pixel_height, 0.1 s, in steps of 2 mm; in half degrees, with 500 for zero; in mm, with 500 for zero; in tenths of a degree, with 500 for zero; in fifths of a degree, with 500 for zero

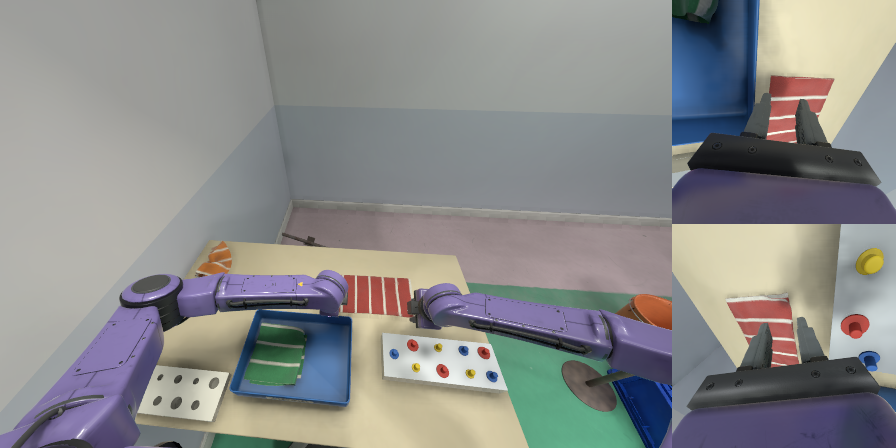R 237 655 301, 0 93 36, -8 36 -93, 36. L -11 655 333, 4 93 36, 7 -36 93, 36. Base. Head 3 44. Camera 1537, 0 69 72, 100 0 0

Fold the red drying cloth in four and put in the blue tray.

R415308448500500500500 L332298448499500500500 B500500500
